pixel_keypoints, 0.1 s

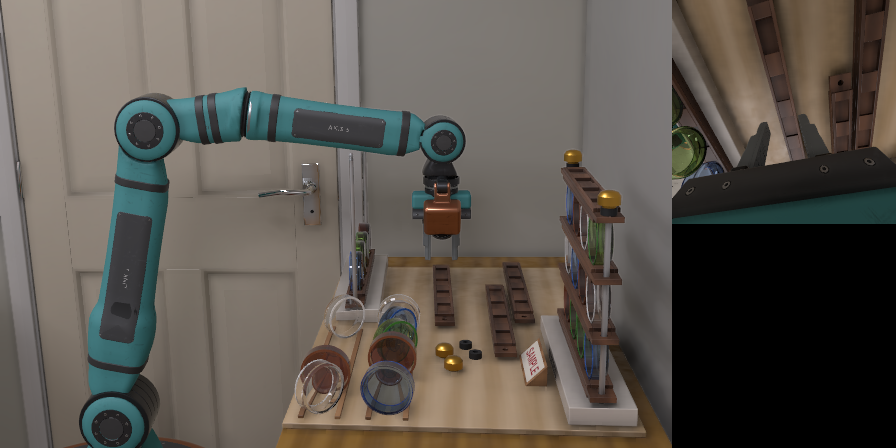R 206 57 1719, 3 97 23, 99 0 -10, 41. Camera 560, -3 -97 -23

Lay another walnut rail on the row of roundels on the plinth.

R604456500589546500620546500
